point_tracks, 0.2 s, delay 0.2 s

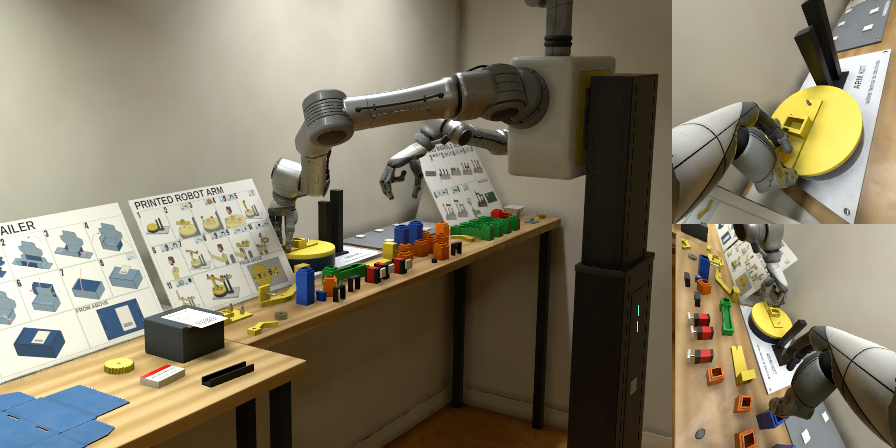R 191 -86 2524, 0 98 20, -99 2 -12, 53, tips 13 16 134, 26 85 136, 7 85 136, -11 44 71. L -132 55 2377, 1 98 20, 28 18 -94, 32, tips 14 -23 134, 25 -59 130, 7 -85 135, -11 -44 69. Base. Camera 604, 0 -98 -20
0: (402.4, 151.0, 2.500)
1: (414.3, 192.6, 2.528)
2: (389.2, 193.1, 2.520)
3: (0.013, 0.016, 0.134)
4: (0.026, 0.085, 0.136)
5: (0.007, 0.085, 0.136)
6: (-0.011, 0.044, 0.071)
10: (284.6, 199.4, 2.353)
11: (288.0, 245.5, 2.352)
12: (283.5, 241.4, 2.402)
13: (0.014, -0.023, 0.134)
14: (0.025, -0.059, 0.130)
15: (0.007, -0.085, 0.135)
16: (-0.011, -0.044, 0.069)
base: (0.000, 0.000, 0.000)

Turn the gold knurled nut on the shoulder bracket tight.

0: (400.9, 151.7, 2.503)
1: (413.0, 193.3, 2.531)
2: (387.8, 193.8, 2.522)
4: (0.026, 0.086, 0.136)
5: (0.006, 0.086, 0.136)
6: (-0.011, 0.044, 0.070)
10: (281.6, 199.3, 2.359)
11: (290.8, 244.8, 2.363)
12: (274.3, 241.6, 2.403)
13: (0.015, -0.029, 0.134)
14: (0.025, -0.094, 0.135)
15: (0.007, -0.078, 0.135)
16: (-0.010, -0.044, 0.071)
base: (0.001, 0.000, -0.002)
